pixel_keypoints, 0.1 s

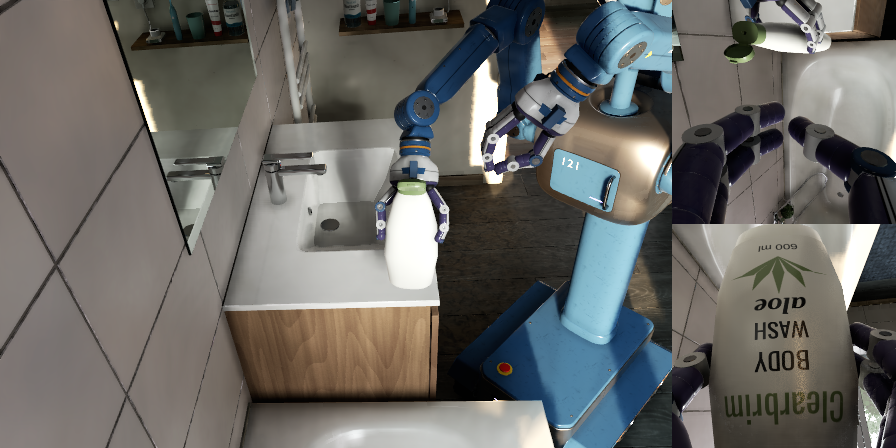R 144 18 1081, -4 100 -4, 99 4 -17, 93, tips 0 -58 146, 12 54 147, -12 50 147. L 250 -97 887, -49 63 60, 86 46 23, 3, tips 0 12 145, 12 -8 147, -12 -8 147. Camera 1796, -9 -78 -62

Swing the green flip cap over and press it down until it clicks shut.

R594420478572519469625513482t500526500i500476499m500478498 L714318500662409500654401501t500496500i500503500m500503500
